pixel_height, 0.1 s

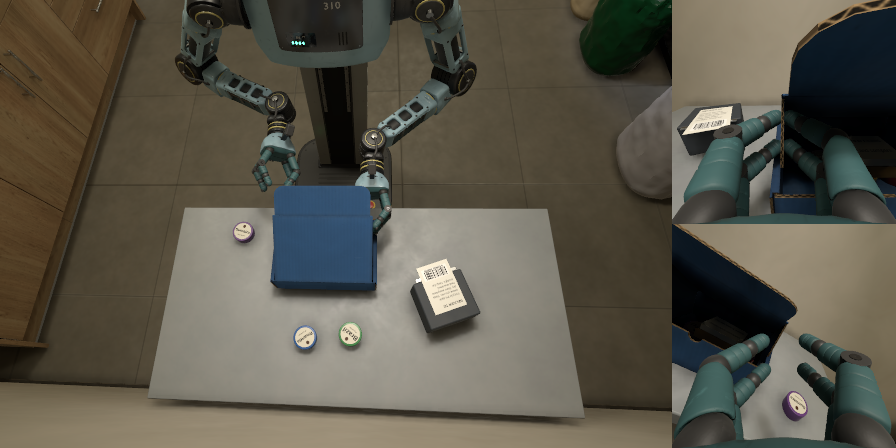R -207 815 427, -1 4 -100, -84 -54 -1, 30, tips 19 -23 131, 19 23 131, -19 23 131, -19 -23 131. L 22 847 327, -4 3 -100, -100 2 4, 0, tips 19 6 130, 19 -8 130, -19 -9 130, -19 6 131. Base. Camera 966, -7 93 37, 100 7 0

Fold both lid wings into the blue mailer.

R278178168501497524501t500500500i500500500m500501500r500500500 L371226119500500500500t500491496i500513494m500512495r500491496 B500500500
